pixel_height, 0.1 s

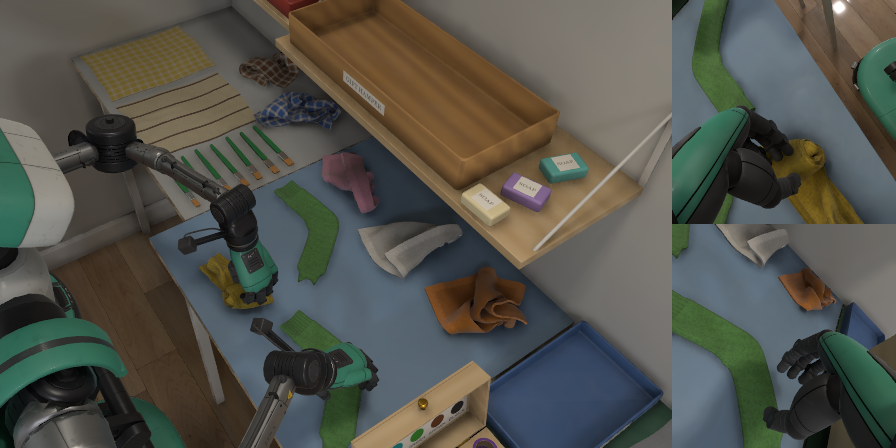R 15 1008 531, 0 100 0, 75 0 66, 42, tips 15 18 124, 21 75 125, 4 76 125, -13 76 122, -27 78 109. L -178 1044 761, -27 90 35, -56 -44 71, 22, tips 15 -29 124, 21 -65 125, 4 -66 125, -13 -64 122, -28 -65 109. Base. Camera 1092, 1 75 67, 100 -1 0

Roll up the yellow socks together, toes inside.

R338383083500500500501t500501500i500501500m500500500r500500500l500500500 L241287046493500495494t500497500i500503500m500505500r500502500l500502500 B500500500
